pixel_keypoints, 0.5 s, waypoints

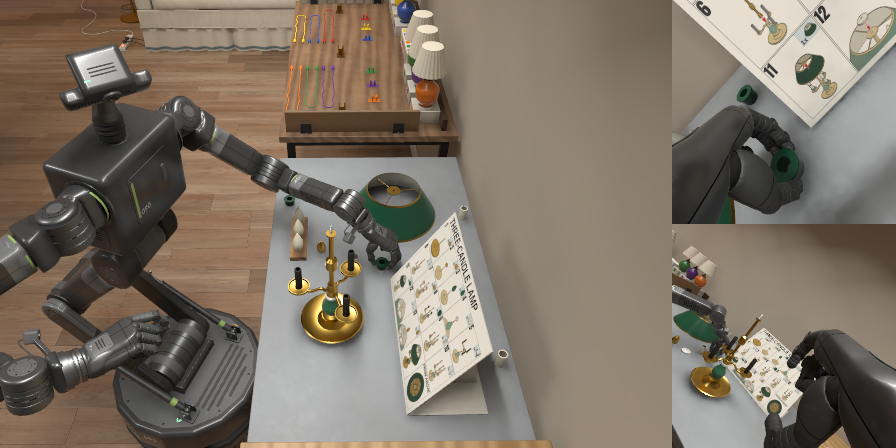R -339 222 1011, 51 29 81, 61 -79 -10, 37, tips 15 11 113, 15 83 114, 6 44 74, -10 40 66, -21 39 59. L 136 116 1593, 0 73 69, -98 -15 16, 28, tips 15 -24 124, 24 -67 125, 6 -67 125, -10 -40 63, -21 -40 57. Base. Camera 1197, 0 -73 -69

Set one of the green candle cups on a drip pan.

R266663500313690500328659500t500500500m500500500r500500500l501500500 L546499483539542483550545485t501484496i499509498m500507497r500499495l500499497 B500500500
